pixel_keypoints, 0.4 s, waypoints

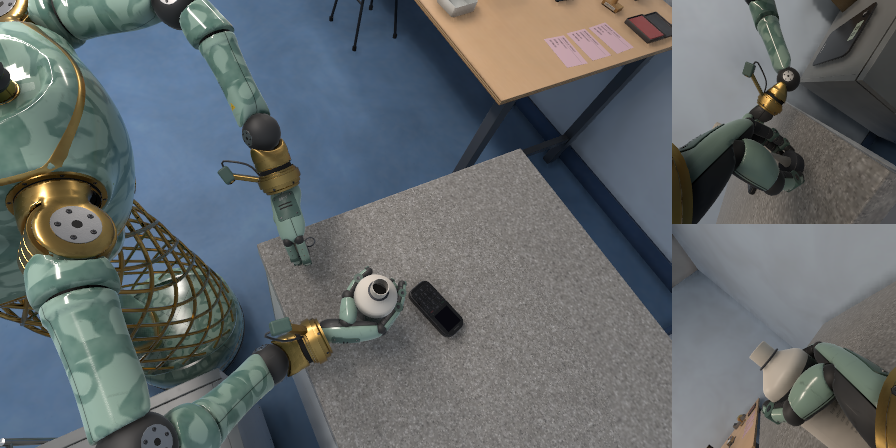R 69 84 593, 43 -85 29, 90 41 -13, 32, tips 12 14 103, 18 66 106, 4 51 105. L -60 45 672, 18 59 79, -31 -73 61, 22, tips 13 -21 104, 20 -55 106, 6 -56 105. Camera 1535, 9 -46 -88

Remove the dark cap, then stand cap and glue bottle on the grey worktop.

R515713493541589492560603498t505541484i499477492m501478492 L444488542462541529465560543t502484496i499509498m499507498
